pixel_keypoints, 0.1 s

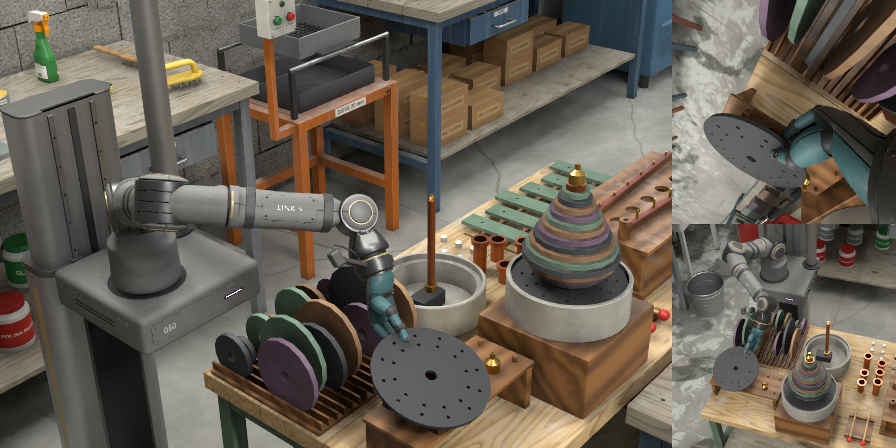R 106 184 1619, 52 62 -59, -11 74 67, 1, tips 12 32 104, 17 45 104, 4 46 104. Base. Camera 1089, -4 -88 -47

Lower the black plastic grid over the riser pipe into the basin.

R524582498565634491565646488t503521490i500491496m501494497 B500500500
